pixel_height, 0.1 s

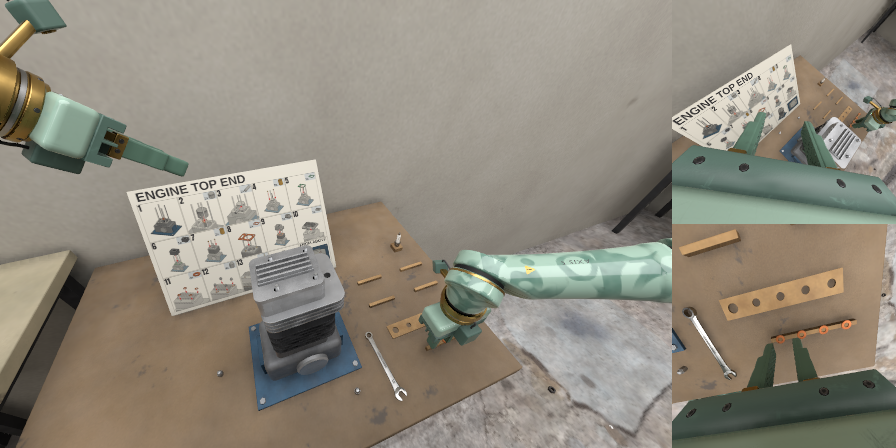R 215 520 232, 0 100 1, 94 -1 34, 25. L -234 160 312, 39 71 58, 83 0 -56, 51. Base. Head 0 41. Camera 566, 0 66 75, 100 0 0

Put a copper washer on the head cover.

R439338044501500500500 L163159406500500500500 B500500500
